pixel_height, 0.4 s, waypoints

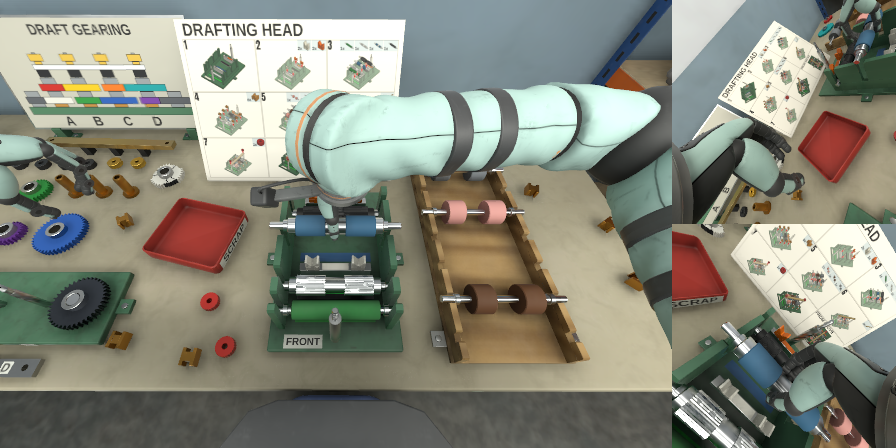R -2 343 229, 4 96 -26, -1 26 96, 18, tips 13 25 104, 18 55 105, 3 56 106. L -345 268 221, 0 100 0, -43 0 -90, 30, tips 12 -18 104, 17 -61 105, 3 -61 105. Base. Head 0 42. Camera 460, 0 83 56, 100 0 0

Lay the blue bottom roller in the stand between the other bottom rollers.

R334229106500500500485t502520492i499486495m500490496 L066198192500500500501t500500500i500501500m500500500 B500500500 E500499
